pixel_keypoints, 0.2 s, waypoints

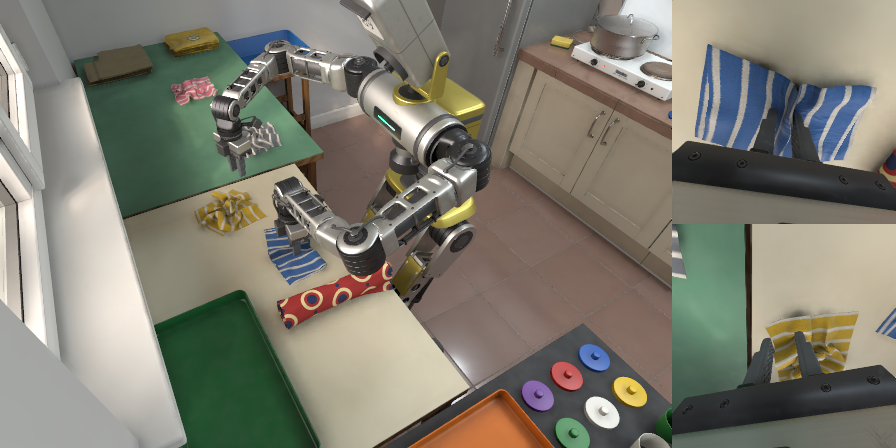R -298 -166 1305, -1 70 72, 76 47 -45, 29. L -115 66 1196, 0 70 72, 40 65 -64, 19. Base. Camera 919, 0 -70 -72

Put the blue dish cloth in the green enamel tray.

R395368500 L455488502460539505456528500 B500500500
